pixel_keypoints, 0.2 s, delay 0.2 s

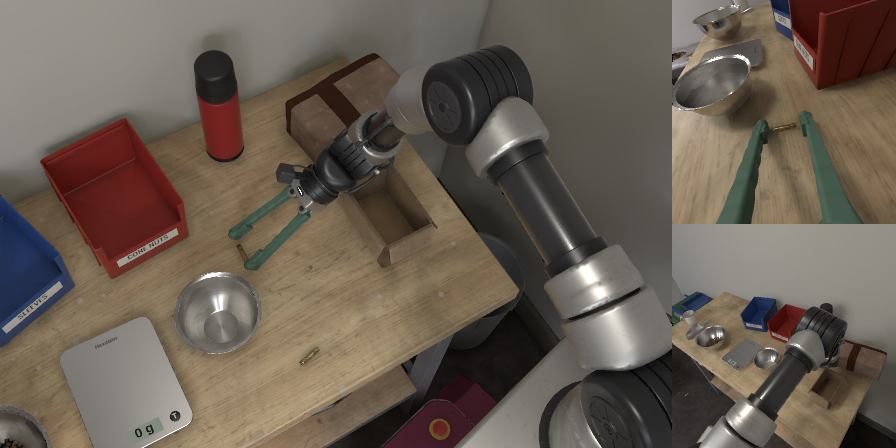R -151 39 1386, -73 60 34, -46 -79 40, 48. Camera 1271, 4 -47 -88

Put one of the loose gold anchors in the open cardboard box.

R458475505
